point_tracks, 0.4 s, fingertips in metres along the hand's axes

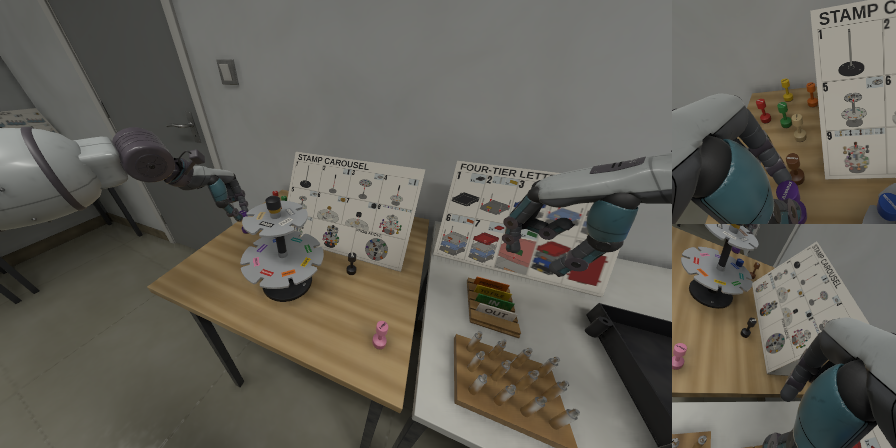R 318 46 354, 0 82 58, -59 -47 66, 23, tips 21 28 154, 23 88 155, 8 54 92. L -276 -36 649, 34 78 53, -5 58 -81, 7, tips 21 -38 152, 24 -75 154, 9 -56 78. Base. Head 22 35. Camera 499, 0 -82 -57
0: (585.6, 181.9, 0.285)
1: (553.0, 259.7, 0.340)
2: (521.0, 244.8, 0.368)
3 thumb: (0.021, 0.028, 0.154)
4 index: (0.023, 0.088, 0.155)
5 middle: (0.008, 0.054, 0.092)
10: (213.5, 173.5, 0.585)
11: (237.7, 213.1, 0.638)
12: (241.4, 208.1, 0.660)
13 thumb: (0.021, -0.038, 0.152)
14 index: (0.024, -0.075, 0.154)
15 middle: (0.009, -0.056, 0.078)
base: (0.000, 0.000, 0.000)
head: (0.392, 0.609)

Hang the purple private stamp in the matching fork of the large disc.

0: (585.4, 181.9, 0.285)
1: (552.9, 259.6, 0.340)
2: (521.0, 244.8, 0.368)
3 thumb: (0.021, 0.028, 0.153)
4 index: (0.023, 0.088, 0.154)
5 middle: (0.008, 0.054, 0.093)
10: (212.0, 192.7, 0.548)
11: (238.2, 232.4, 0.603)
12: (241.1, 228.0, 0.619)
13 thumb: (0.024, -0.063, 0.144)
14 index: (0.028, -0.051, 0.145)
